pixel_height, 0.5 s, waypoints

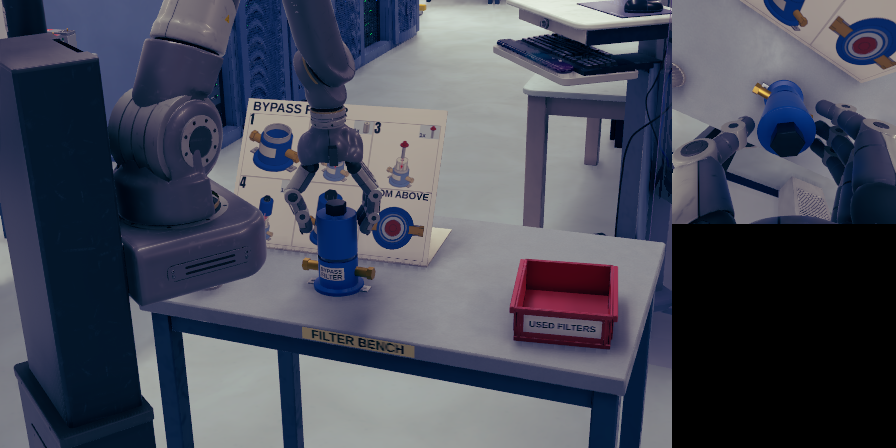R -24 636 1610, 3 100 1, 99 -3 10, 80, tips 0 -53 176, 30 50 178, 0 51 178, -30 50 177. Base. Camera 768, -1 37 93, 100 3 0

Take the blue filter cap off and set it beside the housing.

R335218131499628500500t500500500i500500500m500500500r500500500 B500500500
